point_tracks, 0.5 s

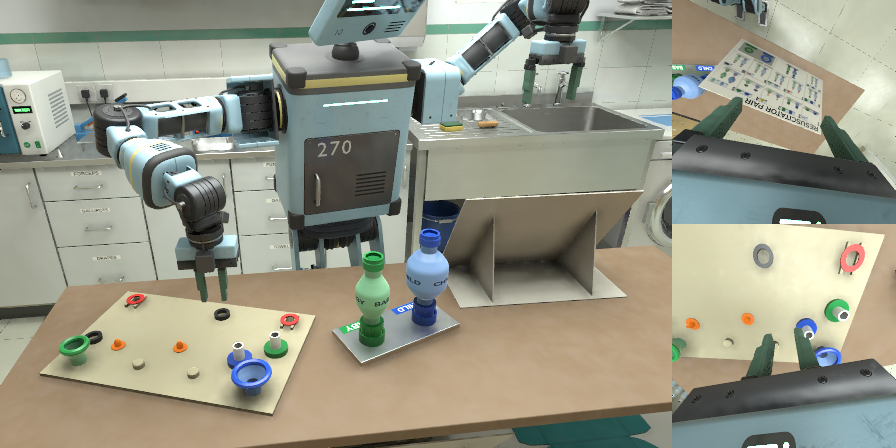R -244 141 1001, 2 90 44, 100 -5 6, 29. L 491 -295 1146, 1 90 44, 95 -14 27, 110. Base. Camera 700, -1 -90 -43
0: (205.5, 240.4, 0.948)
1: (201.0, 294.0, 0.999)
2: (225.5, 292.6, 1.002)
10: (558.1, 39.5, 1.093)
11: (571.8, 92.9, 1.163)
12: (524.4, 97.0, 1.128)
base: (0.000, 0.000, 0.000)

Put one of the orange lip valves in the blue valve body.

0: (167.5, 274.9, 0.977)
1: (164.7, 325.3, 1.027)
2: (188.8, 324.0, 1.030)
10: (558.1, 39.5, 1.093)
11: (571.9, 92.8, 1.163)
12: (524.4, 96.9, 1.128)
